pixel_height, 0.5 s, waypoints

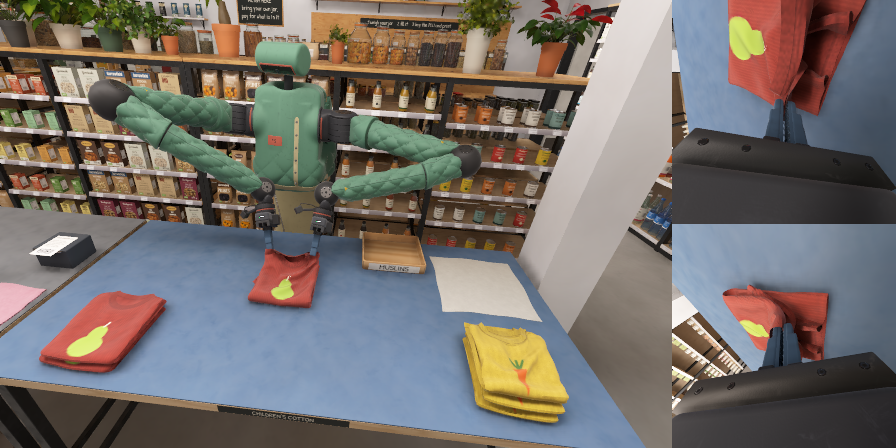R -201 626 928, 18 83 -53, 8 53 84, 2. L -48 626 912, -18 84 -51, 8 53 85, 4. Base. Camera 711, 2 49 87, 100 -5 0

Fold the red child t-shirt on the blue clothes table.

R270253053495500501498 L313257053495500501496
